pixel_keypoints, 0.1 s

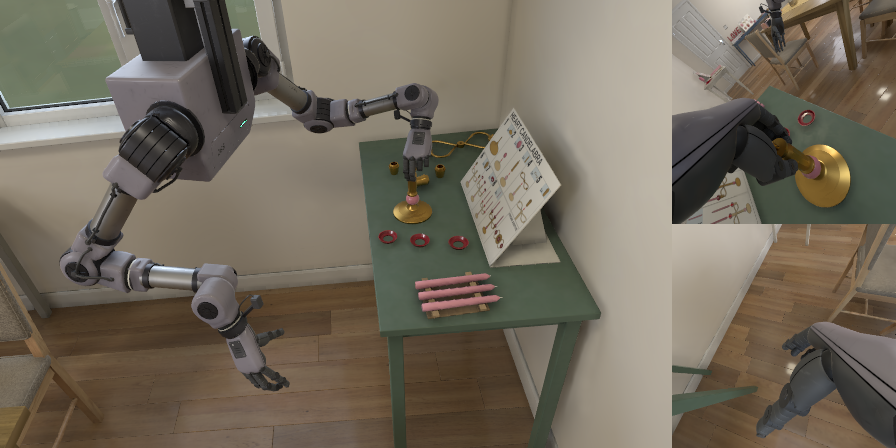R -127 307 1188, 57 28 77, 7 92 -38, 96, tips 15 -12 123, 26 105 124, 5 106 125, -16 106 122, -40 102 103. L 232 -152 1581, 10 78 62, 32 -62 72, 20, tips 16 -29 124, 22 -64 125, 5 -63 125, -12 -43 55, -28 -40 50. Base. Camera 1033, -10 -78 -62

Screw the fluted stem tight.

R407691500t500500500i500500500r500500500 L574373499576421496574428502t499490498i500504499m500504499r500500500l500501501 B500500500
